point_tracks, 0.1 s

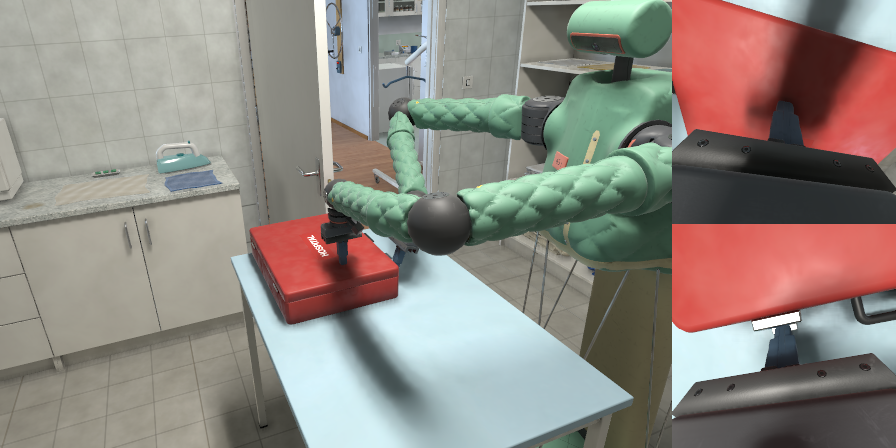R 185 134 1523, -27 92 28, -36 -37 86, 0. L 21 107 1448, 6 91 41, -93 19 -31, 0. Base. Camera 808, -4 -91 -41
0: (406.1, 230.7, 1.490)
1: (395.5, 267.2, 1.515)
2: (392.5, 264.4, 1.532)
10: (339.8, 222.0, 1.399)
11: (338.8, 259.5, 1.445)
12: (345.0, 258.0, 1.451)
base: (0.000, 0.000, 0.000)

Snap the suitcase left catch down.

0: (406.2, 230.7, 1.490)
1: (395.6, 267.2, 1.515)
2: (392.6, 264.4, 1.532)
10: (340.3, 224.2, 1.402)
11: (339.2, 261.6, 1.448)
12: (345.5, 260.1, 1.454)
